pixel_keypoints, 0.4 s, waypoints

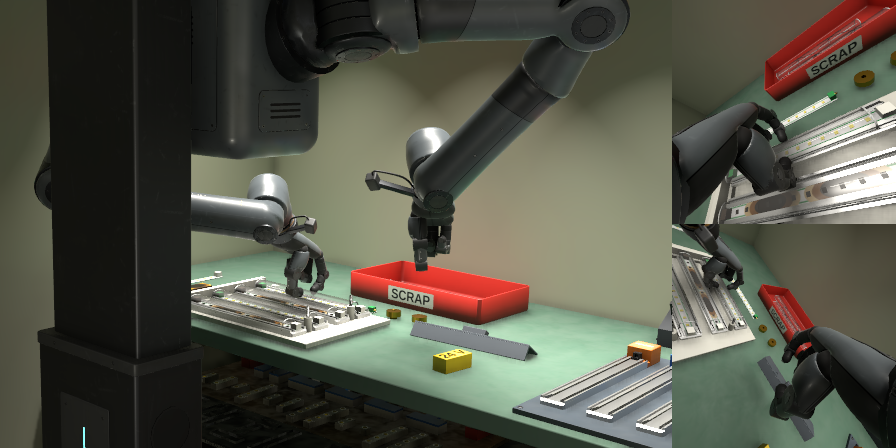R 142 73 1624, -2 99 16, 19 -15 97, 19, tips 17 22 107, 26 71 109, 6 44 74, -13 40 67. L -59 134 1876, -2 99 15, -49 12 -86, 12, tips 17 -26 107, 26 -65 110, 6 -45 63, -14 -43 56. Base. Camera 1331, 2 -99 -16

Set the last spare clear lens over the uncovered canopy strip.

R588458501584570499586562502t500500500i500500500m500500499r500501499 L468514500464609502471605499t501500500i500501500m500500500r500501500 B500500500
